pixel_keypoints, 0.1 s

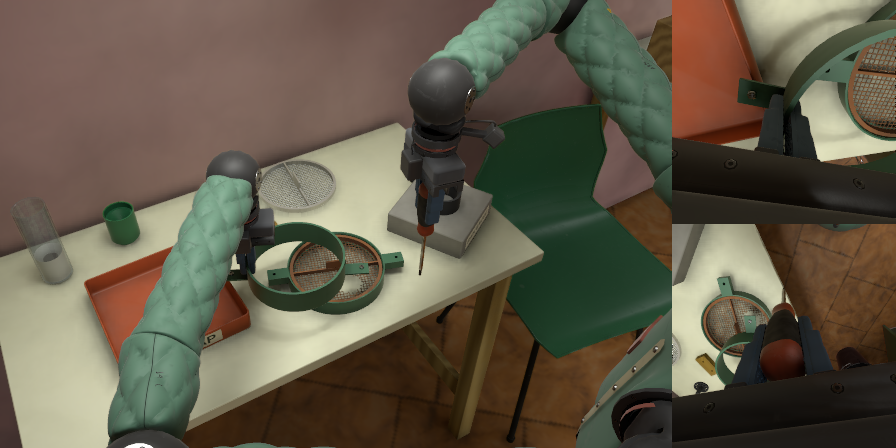R 142 -24 983, 1 73 68, 30 65 -70, 28. L -162 77 1158, 1 73 68, 100 -5 4, 4. Camera 940, -1 -73 -68

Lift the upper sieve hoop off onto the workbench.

R597380498588468488592480508 L372503479387576480377576482
